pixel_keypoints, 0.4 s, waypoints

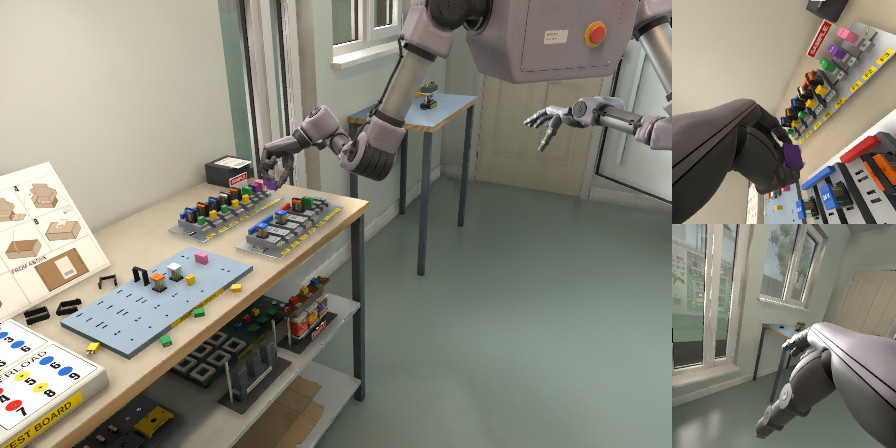R 608 -271 1528, -45 59 67, -6 -77 63, 96, tips 15 -12 123, 26 105 124, 5 106 125, -16 106 122, -40 102 103. L -186 -121 1429, -27 96 -8, 93 24 -29, 17, tips 15 -20 124, 22 -63 126, 5 -40 111, -11 -40 66, -27 -38 59. Base. Camera 655, -3 -90 -44

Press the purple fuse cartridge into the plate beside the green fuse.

R727322500703385500692348500i500500500r500500500 L477378555470435556463433553t500495501i499510497m500498502r500500500l500500500 B500500500
